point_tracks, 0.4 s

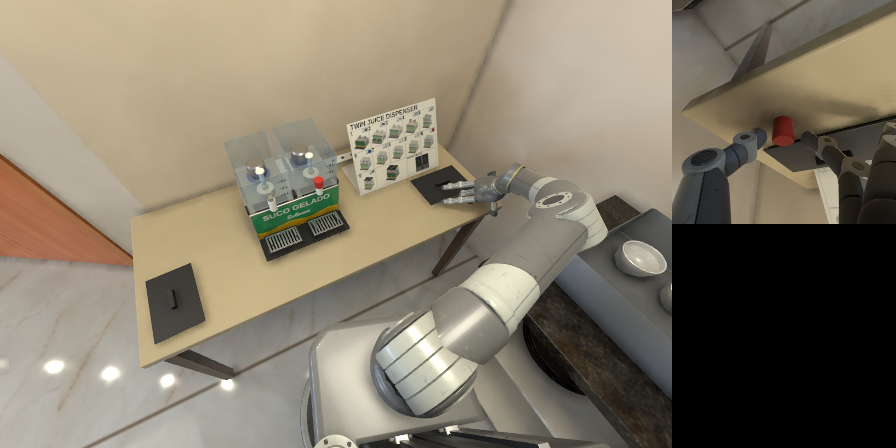R 573 -114 1155, -3 11 99, -100 -5 -2, 45, tips 0 -35 176, 30 125 157, 0 33 178, -30 124 157. Base. Camera 921, 0 -57 -82
0: (488.4, 189.1, 1.036)
1: (479.5, 196.2, 1.156)
2: (464.1, 195.3, 1.154)
3: (0.000, -0.035, 0.176)
4: (0.030, 0.125, 0.157)
5: (0.000, 0.033, 0.178)
6: (-0.030, 0.124, 0.157)
base: (0.000, 0.000, 0.000)

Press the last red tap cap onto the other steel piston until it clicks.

0: (487.8, 189.9, 1.039)
1: (478.8, 196.8, 1.159)
2: (463.9, 196.0, 1.158)
3: (0.000, -0.033, 0.176)
4: (0.030, 0.124, 0.157)
5: (0.000, 0.031, 0.178)
6: (-0.030, 0.124, 0.158)
